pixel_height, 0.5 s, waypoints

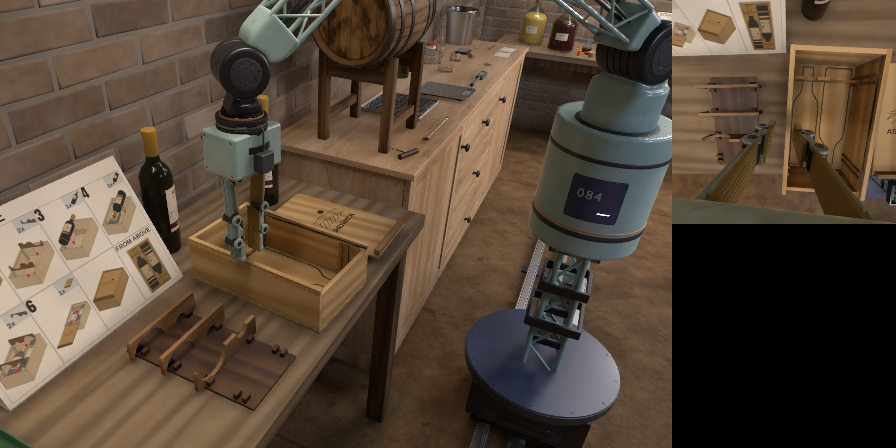R -157 573 870, -2 100 -3, 58 3 81, 36. Camera 730, 2 52 86, 100 -3 0

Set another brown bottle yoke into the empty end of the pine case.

R240253169481565499500
